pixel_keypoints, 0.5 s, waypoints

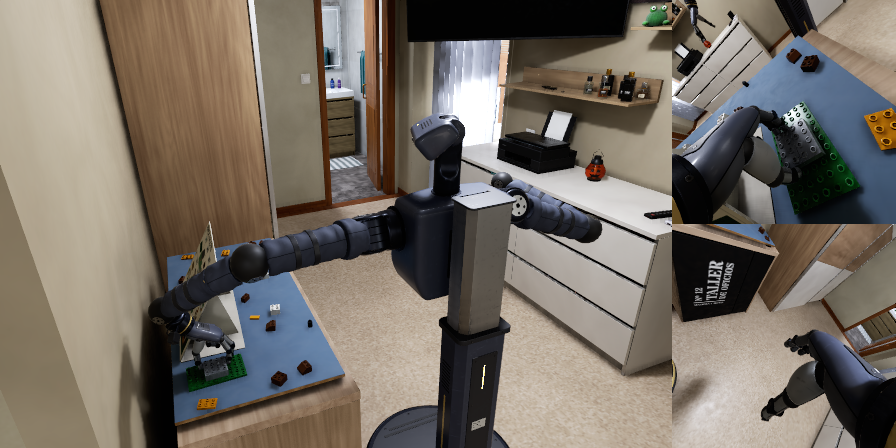R 510 10 1775, 4 92 40, -77 -22 60, 96, tips 15 -12 123, 21 106 124, 4 106 125, -13 107 122, -28 104 102. L -348 394 1324, 5 91 40, -93 18 -31, 61, tips 15 -8 124, 24 -84 126, 6 -84 125, -10 -43 56, -22 -42 51. Base. Camera 1681, -5 -91 -40

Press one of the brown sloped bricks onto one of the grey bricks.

R633459500t500500500i500500500r500500500 L384648461373705466409697459t500507500i500493500m500492501r500501504l501502505 B500500500
